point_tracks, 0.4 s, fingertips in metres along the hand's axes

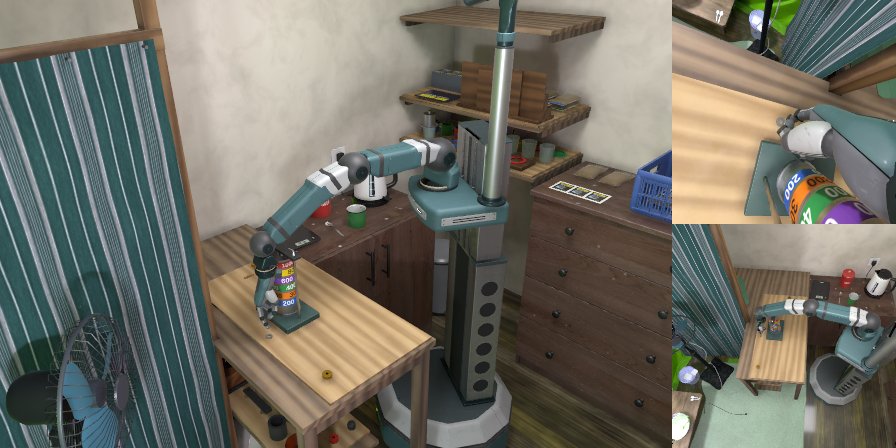R -164 267 1728, 63 62 47, -75 65 15, 0, tips 33 80 94, 29 110 121, 6 39 69. Base. Camera 1116, -5 -88 -46
0: (254.2, 287.7, 1.672)
1: (283.8, 307.9, 1.727)
2: (279.0, 311.9, 1.730)
3 thumb: (0.033, 0.080, 0.094)
4 index: (0.029, 0.110, 0.121)
5 middle: (0.006, 0.039, 0.069)
base: (0.000, 0.000, 0.000)

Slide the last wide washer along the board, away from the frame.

0: (254.8, 292.5, 1.679)
1: (284.3, 312.4, 1.734)
2: (279.5, 316.4, 1.737)
3 thumb: (0.033, 0.078, 0.095)
5 middle: (0.006, 0.039, 0.064)
